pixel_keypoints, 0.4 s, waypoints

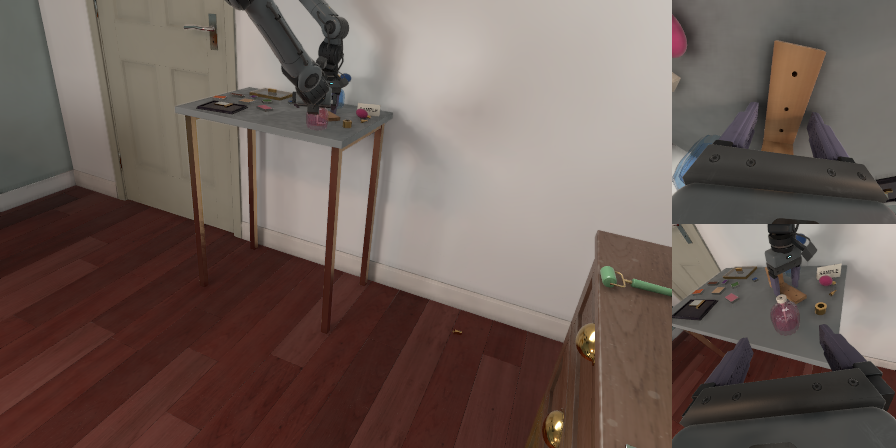R -61 -359 1403, 0 -6 100, 100 6 1, 94. L -45 -415 1719, -13 82 56, -87 17 -45, 70. Base. Camera 1245, 6 -89 -46

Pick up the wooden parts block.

R477307500 L491281500480331504494328496 B500500500
